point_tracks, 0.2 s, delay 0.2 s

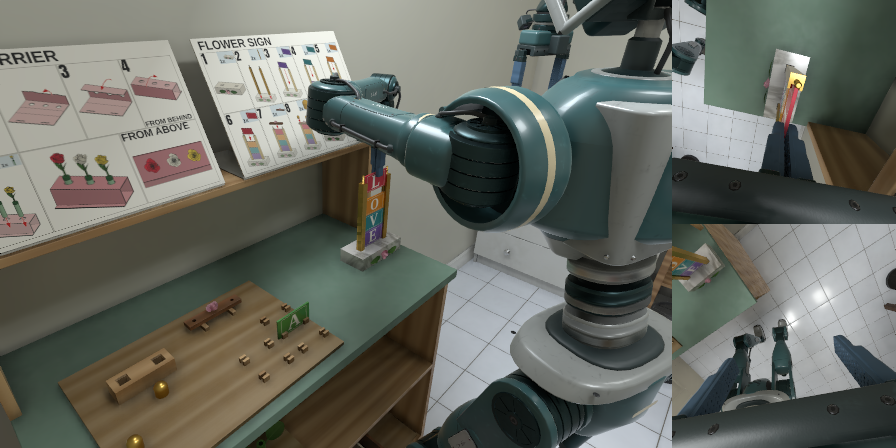R 445 -302 949, -1 88 47, 89 -20 40, 110. L 107 -136 1092, -1 88 47, -73 -33 60, 3. Base. Camera 639, 1 -88 -47
0: (546.7, 29.5, 0.893)
1: (512.7, 90.5, 0.923)
2: (553.6, 86.2, 0.976)
10: (379.1, 123.9, 1.036)
11: (372.9, 169.1, 1.099)
12: (379.9, 171.3, 1.086)
base: (0.000, 0.000, 0.000)

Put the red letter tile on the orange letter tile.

0: (546.8, 29.8, 0.894)
1: (512.8, 90.7, 0.924)
2: (553.7, 86.4, 0.976)
10: (378.7, 132.1, 1.046)
11: (372.9, 176.5, 1.108)
12: (378.9, 178.5, 1.096)
